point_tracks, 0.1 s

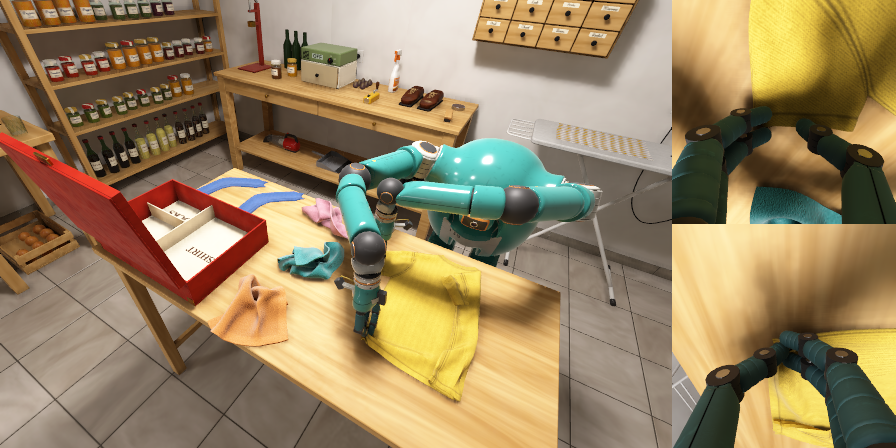R 72 260 771, 1 89 45, 48 -40 78, 0, tips 0 -4 144, 12 4 147, -12 5 146. L 133 92 993, -5 76 64, 0 64 -76, 23, tips 0 20 145, 12 -20 146, -12 -20 147. Base. Camera 714, 5 -78 -63
0: (365.8, 290.4, 0.716)
1: (362.6, 332.2, 0.763)
2: (366.0, 326.8, 0.778)
3: (0.000, -0.004, 0.144)
4: (0.012, 0.004, 0.147)
5: (-0.012, 0.005, 0.146)
10: (383.0, 223.1, 0.916)
11: (378.1, 257.2, 0.977)
12: (376.6, 247.5, 1.009)
13: (0.000, 0.020, 0.145)
14: (0.012, -0.020, 0.146)
15: (-0.012, -0.020, 0.147)
base: (0.000, 0.000, 0.000)

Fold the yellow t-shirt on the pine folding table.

0: (365.8, 290.4, 0.716)
1: (362.6, 332.3, 0.763)
2: (366.0, 326.7, 0.779)
3: (0.000, 0.020, 0.129)
4: (0.012, -0.018, 0.134)
5: (-0.012, -0.014, 0.136)
10: (382.9, 223.9, 0.917)
11: (377.9, 257.8, 0.979)
12: (376.5, 248.2, 1.011)
